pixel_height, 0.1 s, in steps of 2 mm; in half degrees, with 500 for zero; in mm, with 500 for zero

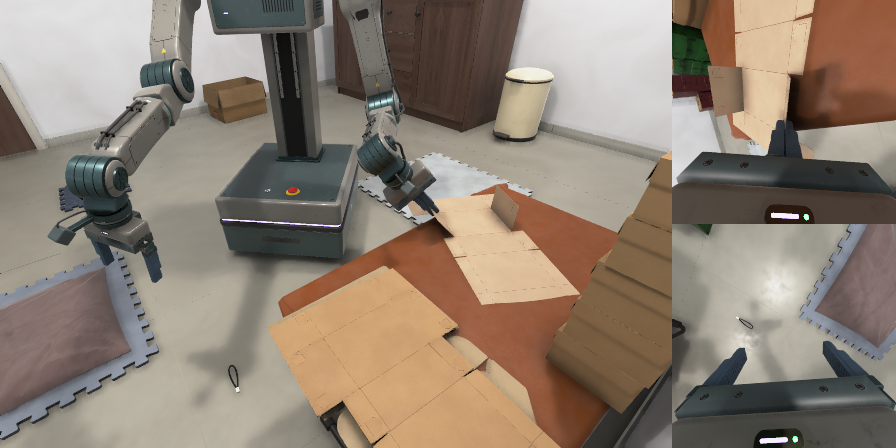R -438 455 522, -13 99 3, -94 -14 32, 110. L 213 461 702, 67 74 6, -74 67 -8, 0. Camera 844, -3 58 82, 100 5 0

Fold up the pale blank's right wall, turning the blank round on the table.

R131266194 L440213196494480531500
